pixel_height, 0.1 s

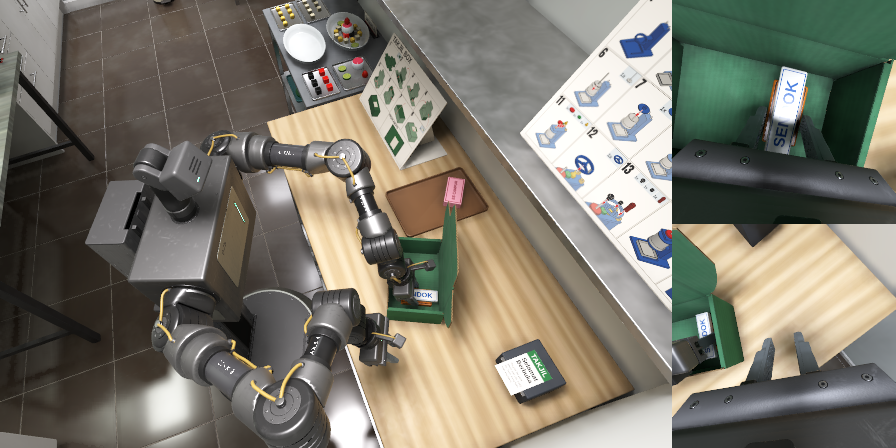R 52 1030 274, 48 88 -7, -14 0 -99, 29. L 132 1147 474, 36 93 -5, -13 0 -99, 48. Base. Camera 1183, -7 84 54, 100 9 0

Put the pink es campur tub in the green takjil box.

R393351153 L414290054 B500500500
